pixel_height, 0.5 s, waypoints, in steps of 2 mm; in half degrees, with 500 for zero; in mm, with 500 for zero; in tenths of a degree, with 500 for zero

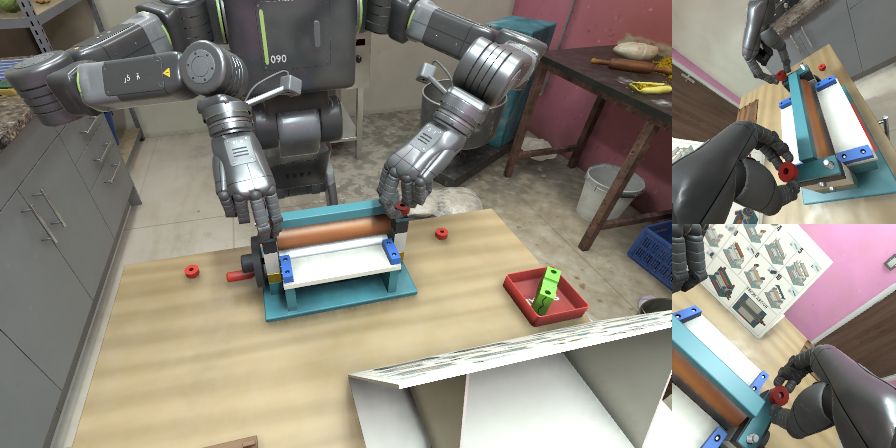R -114 367 440, 0 100 0, 39 0 -92, 21, tips 15 31 124, 25 67 126, 6 68 125, -10 40 59, -22 39 54. L 106 369 485, 0 100 0, 87 0 49, 21, tips 17 -30 124, 24 -67 125, 5 -66 125, -10 -40 59, -22 -40 54. Base. Camera 1429, -1 64 76, 100 1 0

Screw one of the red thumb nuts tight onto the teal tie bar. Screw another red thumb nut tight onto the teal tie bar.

R262223531500395499501t499500499i500500499m500501500r500500500l501501499 L402203530500396500502t500501500i500500500m500500500r500500499l500500500 B500500500
